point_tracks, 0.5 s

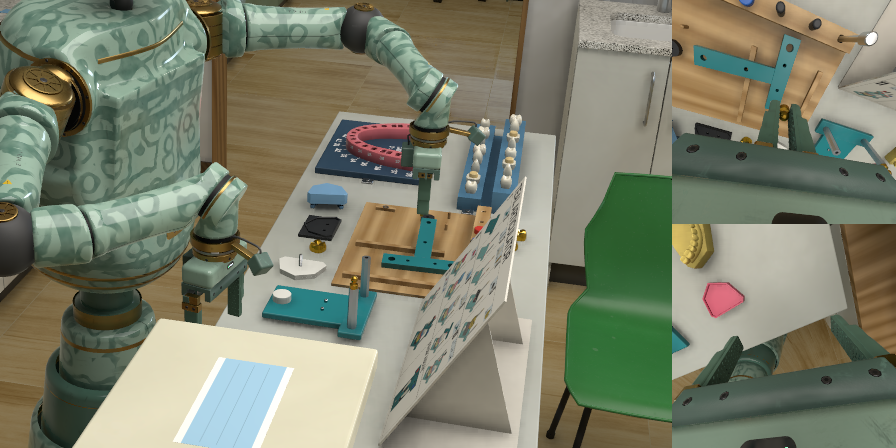R -176 149 1630, -5 90 44, -40 39 -83, 110. L 155 -34 1996, -4 90 44, -9 44 -89, 12. Base. Camera 974, 4 -90 -44
0: (214.1, 252.0, 1.577)
1: (235.2, 305.1, 1.684)
2: (191.9, 346.4, 1.576)
10: (427.4, 141.5, 1.943)
11: (422.0, 207.8, 1.982)
12: (422.4, 200.2, 2.011)
base: (0.000, 0.000, 0.000)

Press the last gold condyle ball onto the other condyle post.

0: (214.1, 251.9, 1.577)
1: (235.3, 305.1, 1.684)
2: (191.9, 346.4, 1.576)
10: (378.9, 167.3, 1.849)
11: (376.2, 234.8, 1.893)
12: (372.7, 229.5, 1.911)
